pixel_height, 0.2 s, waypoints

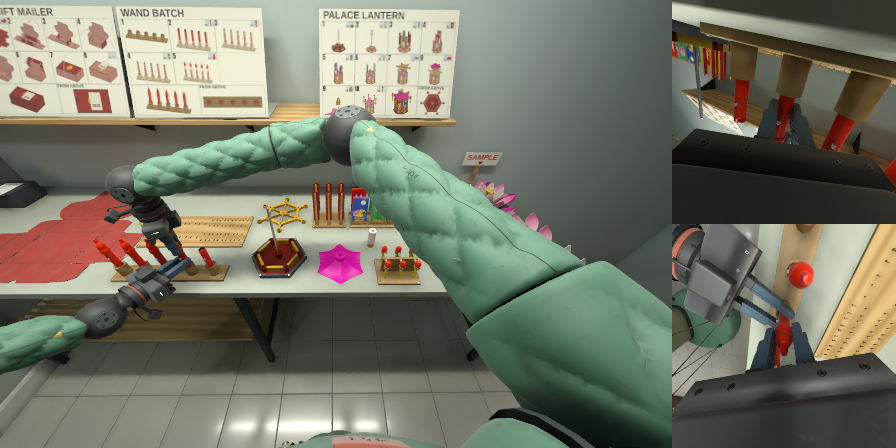R -456 483 436, 0 100 0, -46 0 89, 23. L -458 537 433, 40 10 91, -92 0 40, 18. Base. Camera 610, 0 67 75, 100 -1 0

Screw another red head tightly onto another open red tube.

R175247127500500500497 L182260074500499500482 B500500500
